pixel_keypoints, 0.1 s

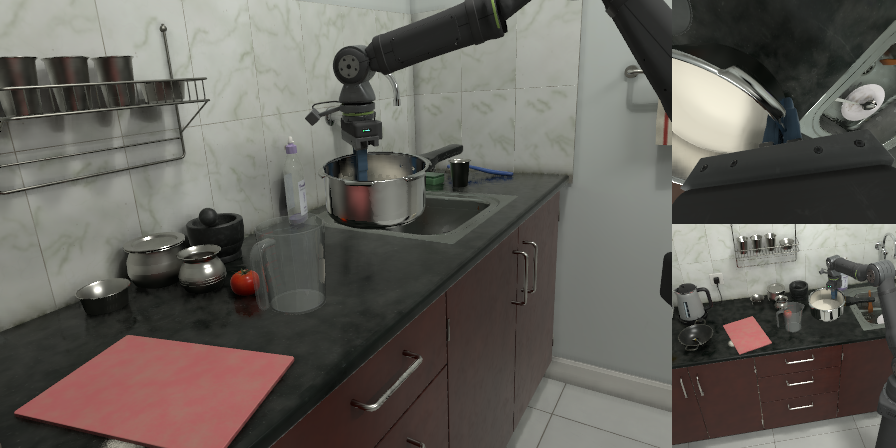R 53 -97 1011, 7 93 35, -24 -33 91, 3. Camera 528, -8 -96 -28

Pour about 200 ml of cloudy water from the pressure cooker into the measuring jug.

R508306488513395497512392491
